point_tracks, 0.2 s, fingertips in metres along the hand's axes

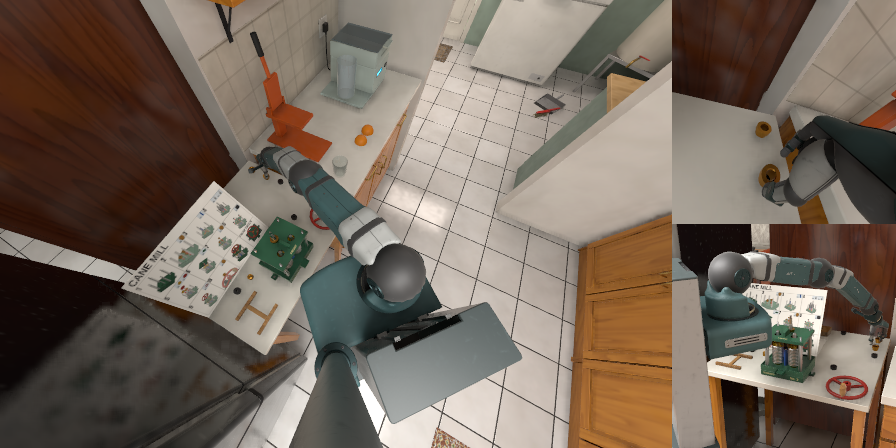R -353 -257 1106, -14 48 87, -43 -82 38, 28, tips 15 17 125, 15 76 125, 6 43 74. Base. Camera 929, 0 -44 -90
0: (259.9, 152.7, 1.002)
1: (265.0, 174.4, 1.097)
2: (262.1, 167.4, 1.115)
3 thumb: (0.015, 0.017, 0.125)
4 index: (0.015, 0.076, 0.125)
5 middle: (0.006, 0.043, 0.074)
base: (0.000, 0.000, 0.000)

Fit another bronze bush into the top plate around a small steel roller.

0: (260.9, 155.3, 1.017)
1: (265.9, 176.5, 1.112)
2: (263.0, 169.5, 1.130)
5 middle: (0.006, 0.044, 0.074)
